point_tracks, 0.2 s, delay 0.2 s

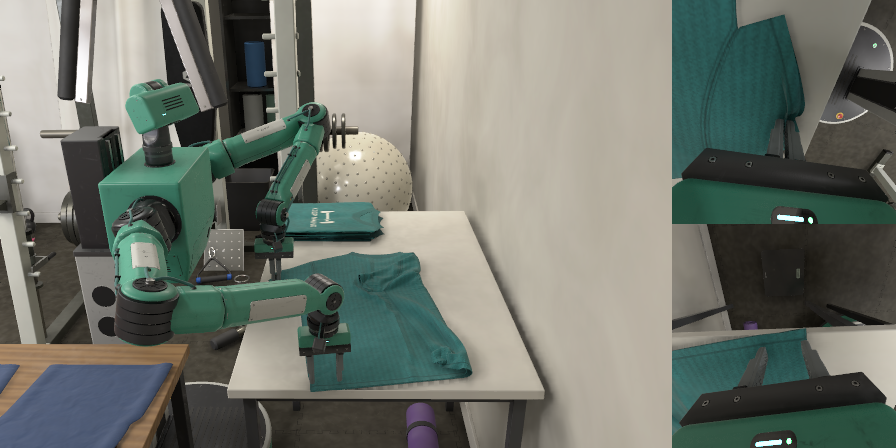R -23 338 1340, 3 92 40, -99 7 -9, 50. L -178 158 1793, 2 91 40, -100 3 -3, 4. Base. Camera 1657, -2 -92 -39
0: (322.7, 328.9, 1.292)
1: (340.1, 373.3, 1.343)
2: (308.9, 376.1, 1.337)
10: (272.8, 239.7, 1.744)
11: (271.2, 276.2, 1.792)
12: (279.2, 276.0, 1.793)
base: (0.000, 0.000, 0.000)

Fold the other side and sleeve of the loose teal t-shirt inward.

0: (322.9, 333.5, 1.298)
1: (340.2, 377.6, 1.348)
2: (309.2, 380.3, 1.342)
10: (273.0, 240.2, 1.745)
11: (272.0, 276.7, 1.793)
12: (278.8, 276.4, 1.794)
